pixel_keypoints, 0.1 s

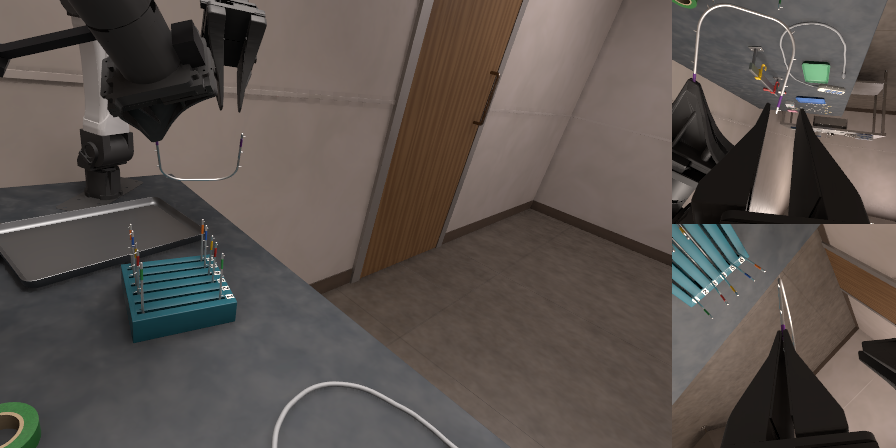R -209 -104 439, 7 42 90, -22 -88 43, 2. L -148 -170 539, 16 94 -30, 91 -2 42, 22. Camera 1231, 20 -89 -42

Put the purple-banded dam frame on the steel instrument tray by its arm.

R248225485318359500319341493 L388215499
